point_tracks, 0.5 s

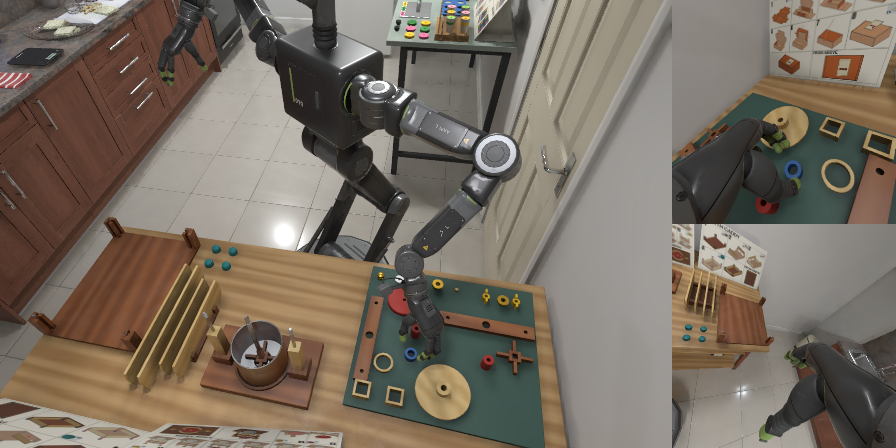R -446 -448 1239, 4 67 74, -74 52 -42, 96, tips 15 -12 123, 21 106 124, 4 106 125, -13 107 122, -28 104 102. L 193 304 1030, -21 80 56, -67 -54 52, 47, tips 15 -16 125, 24 -78 126, 6 -78 126, -10 -40 66, -21 -39 59. Base. Camera 1042, -4 -67 -74
0: (172.8, 32.9, 1.150)
1: (203.1, 66.5, 1.264)
2: (168.3, 80.6, 1.215)
3: (0.015, -0.012, 0.123)
4: (0.021, 0.106, 0.124)
5: (0.004, 0.106, 0.125)
6: (-0.013, 0.107, 0.122)
7: (-0.028, 0.104, 0.102)
10: (428.6, 312.5, 0.962)
11: (402.4, 336.0, 1.047)
12: (422.9, 354.6, 1.012)
13: (0.015, -0.016, 0.125)
14: (0.024, -0.078, 0.126)
15: (0.006, -0.078, 0.126)
16: (-0.010, -0.040, 0.066)
17: (-0.021, -0.039, 0.059)
base: (0.000, 0.000, 0.000)

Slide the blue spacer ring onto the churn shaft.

0: (172.7, 33.0, 1.150)
1: (203.1, 66.5, 1.264)
2: (168.3, 80.6, 1.215)
10: (426.4, 320.0, 0.987)
11: (400.9, 342.3, 1.072)
12: (421.0, 360.7, 1.038)
15: (0.006, -0.077, 0.126)
16: (-0.010, -0.040, 0.065)
